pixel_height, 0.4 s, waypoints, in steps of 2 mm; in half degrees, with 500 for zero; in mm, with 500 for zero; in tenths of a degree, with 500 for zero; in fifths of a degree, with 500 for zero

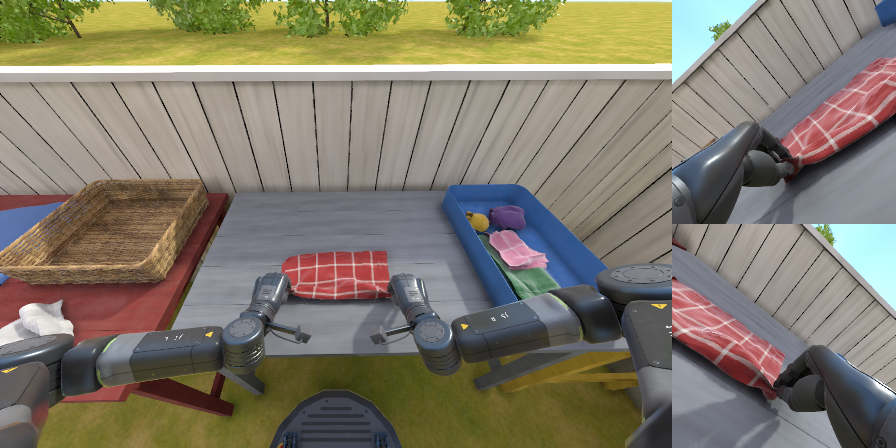R 158 575 304, -3 91 42, -4 -42 90, 0, tips 14 46 123, 22 52 126, 4 47 124, -13 47 121, -28 49 109. L -139 572 306, 2 91 42, -5 42 -91, 0, tips 16 -43 125, 21 -56 127, 2 -48 125, -13 -47 121, -28 -49 110. Base. Head 0 43. Camera 1383, 0 71 70, 100 0 0

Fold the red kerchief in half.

R392291404503500500500t506531483i497478490m501493496r500500500l500500500 L285291405503500500500t504464481i498525489m503509495l500500500 B500500500
